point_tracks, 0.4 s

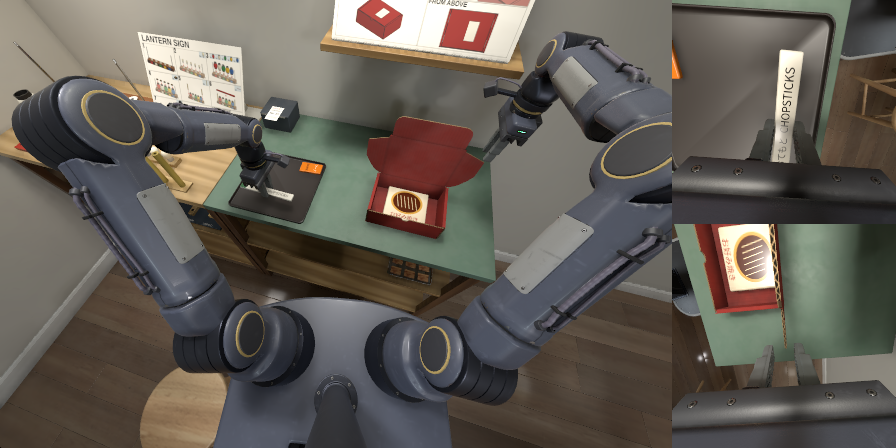R 398 -185 620, -7 50 86, 29 -82 50, 24. L -220 -110 759, 0 49 87, -31 83 -47, 23. Base. Head 5 60. Camera 671, 0 -50 -87
0: (522.9, 109.5, 0.517)
1: (488.5, 157.4, 0.609)
2: (488.0, 146.1, 0.631)
10: (254.9, 161.4, 0.655)
11: (262.9, 193.8, 0.749)
12: (268.9, 183.5, 0.769)
base: (0.000, 0.000, 0.000)
head: (0.086, 1.046)

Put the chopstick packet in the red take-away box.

0: (523.0, 109.5, 0.517)
1: (488.5, 157.4, 0.609)
2: (488.0, 146.1, 0.631)
10: (280.6, 154.1, 0.627)
11: (285.8, 188.5, 0.721)
12: (291.0, 178.4, 0.741)
